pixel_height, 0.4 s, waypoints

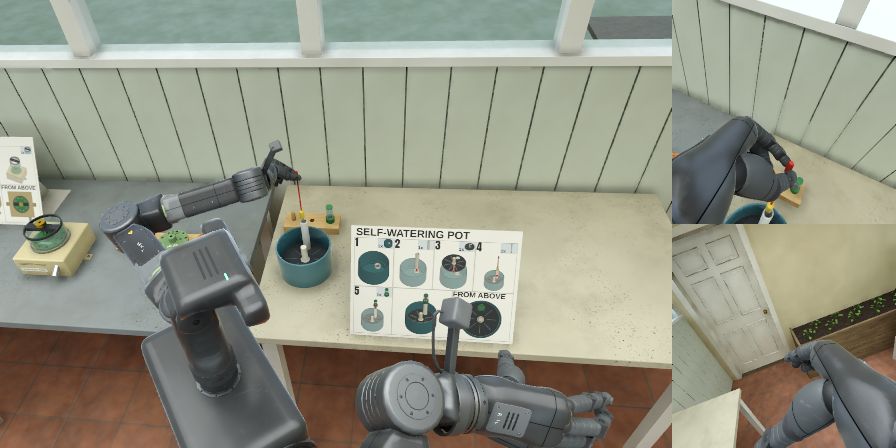R 224 578 320, 53 56 63, 79 -7 -60, 96, tips 15 -12 123, 21 106 124, 4 106 125, -13 107 122, -28 104 102. L -162 854 1092, 65 64 40, 52 1 -85, 0, tips 15 -38 124, 16 -59 125, 7 -43 70, -10 -41 62, -21 -39 57. Base. Camera 1173, -4 69 72, 100 6 0

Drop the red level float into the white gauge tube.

R550379595500500500500 L299201226t500497499i500503500m500500500r500500500l500500500 B500500500
